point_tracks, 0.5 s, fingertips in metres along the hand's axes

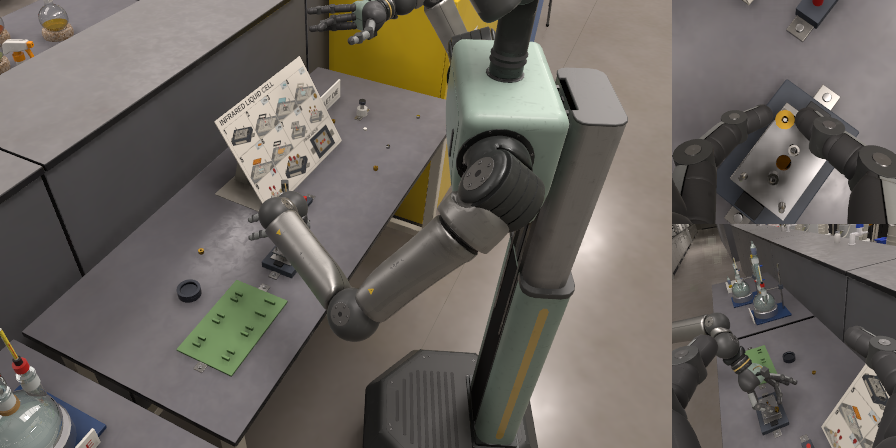R 2 -457 1462, -72 51 -46, -69 -45 57, 91, tips 0 -58 145, 23 102 129, 0 51 146, -23 102 129. L -126 10 1574, -11 19 98, 99 -3 11, 15, tips 0 17 145, 23 -91 138, 0 -16 147, -23 -91 138. Base. Camera 1146, 0 -74 -67
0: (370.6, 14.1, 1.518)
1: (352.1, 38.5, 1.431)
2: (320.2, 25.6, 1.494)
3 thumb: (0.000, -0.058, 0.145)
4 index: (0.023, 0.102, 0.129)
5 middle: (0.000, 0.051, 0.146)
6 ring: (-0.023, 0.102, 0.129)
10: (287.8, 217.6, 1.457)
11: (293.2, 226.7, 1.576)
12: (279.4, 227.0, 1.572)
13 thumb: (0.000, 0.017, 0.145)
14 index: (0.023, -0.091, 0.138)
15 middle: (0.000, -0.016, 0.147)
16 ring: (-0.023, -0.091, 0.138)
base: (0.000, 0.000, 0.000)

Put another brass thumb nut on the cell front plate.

0: (370.8, 14.0, 1.518)
1: (347.4, 36.5, 1.440)
2: (324.9, 27.4, 1.484)
3 thumb: (0.000, -0.044, 0.144)
5 middle: (0.000, 0.030, 0.146)
10: (286.4, 217.8, 1.414)
11: (288.3, 235.4, 1.527)
12: (276.7, 226.0, 1.529)
13 thumb: (0.000, 0.019, 0.145)
14 index: (0.023, -0.102, 0.130)
15 middle: (0.000, -0.017, 0.146)
16 ring: (-0.023, -0.101, 0.130)
